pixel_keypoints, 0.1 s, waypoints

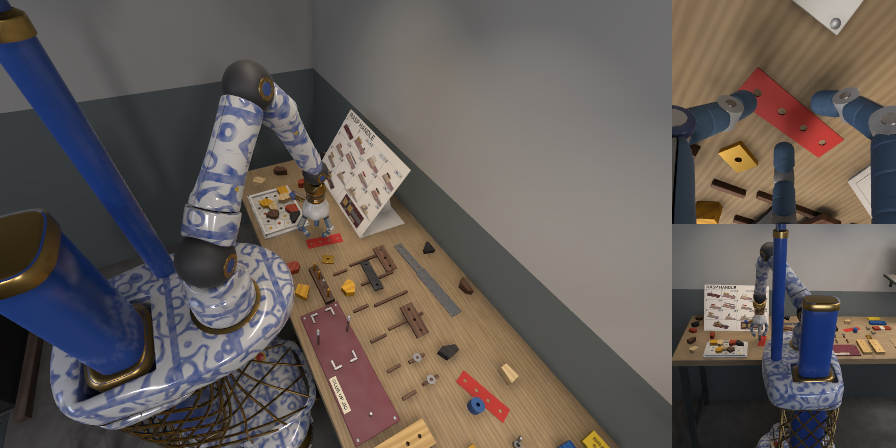R -69 21 1052, -4 67 74, 87 -34 35, 47, tips 0 -31 147, 27 16 146, -27 16 146. Base. Camera 842, 4 -68 -74

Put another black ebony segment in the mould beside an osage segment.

R512484476505529474515515481i499500500m501499500 B500500500
